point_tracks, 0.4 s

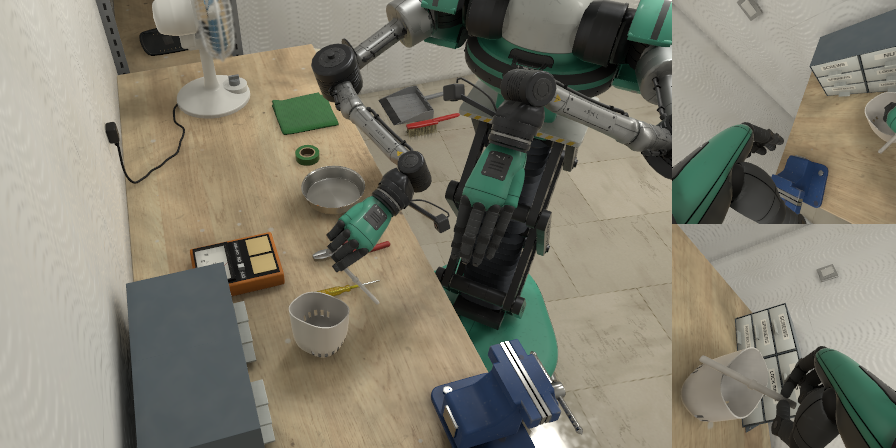R -2 74 1129, -64 61 48, -29 38 -88, 0, tips 17 36 107, 19 54 108, 7 45 62, -10 42 56, -22 42 51. L 211 6 959, 2 71 70, 48 -63 62, 96, tips 15 12 123, 21 -106 124, 4 -106 125, -13 -107 122, -28 -104 102. Camera 1011, -2 -71 -70
0: (378.7, 224.0, 1.072)
1: (335.7, 261.7, 1.138)
2: (332.5, 266.6, 1.120)
3: (0.017, 0.036, 0.107)
4: (0.019, 0.054, 0.108)
5: (0.007, 0.045, 0.062)
6: (-0.010, 0.042, 0.056)
7: (-0.022, 0.042, 0.051)
10: (483.9, 166.6, 0.875)
11: (484.7, 204.1, 0.995)
12: (458.8, 251.7, 0.923)
13: (0.015, 0.012, 0.123)
14: (0.021, -0.106, 0.124)
15: (0.004, -0.106, 0.125)
16: (-0.013, -0.107, 0.122)
17: (-0.028, -0.104, 0.102)

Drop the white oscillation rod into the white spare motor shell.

0: (375.1, 222.2, 1.059)
1: (323.0, 259.8, 1.105)
2: (322.7, 265.7, 1.087)
3: (0.019, 0.042, 0.104)
4: (0.019, 0.048, 0.105)
5: (0.007, 0.045, 0.063)
6: (-0.011, 0.042, 0.056)
7: (-0.022, 0.042, 0.050)
10: (483.9, 166.4, 0.875)
11: (484.7, 204.0, 0.995)
12: (458.7, 251.5, 0.924)
